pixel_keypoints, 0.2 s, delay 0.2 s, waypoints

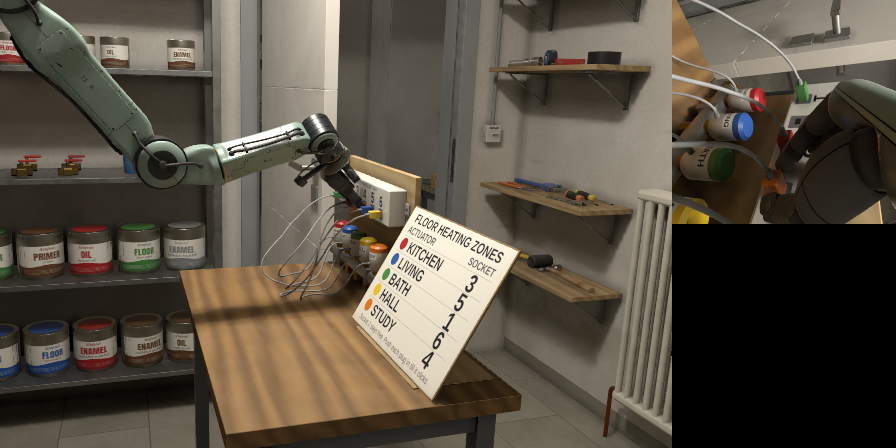R 50 -55 1620, 60 70 39, -29 -27 92, 12, tips 20 34 148, 21 77 150, 8 53 79, -14 50 70. Base. Camera 504, 3 -98 -21

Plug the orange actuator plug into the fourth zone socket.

R475389487507446485502440491t500492500i499509500m500497508r500499509 B500500500
